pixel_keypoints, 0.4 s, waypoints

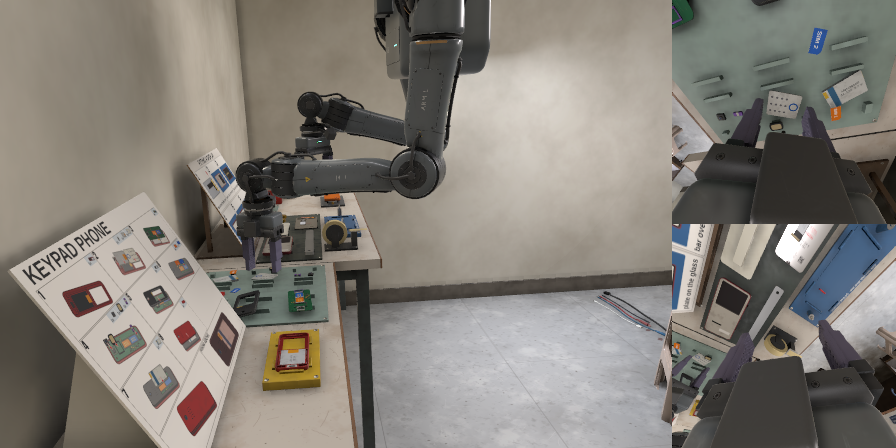R -59 -126 1527, 5 97 24, 68 -21 70, 94. L -167 94 1234, 5 97 24, -93 -4 37, 57. Base. Camera 1213, -5 -97 -24

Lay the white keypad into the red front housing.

R476369500 L424496503412569504444573501
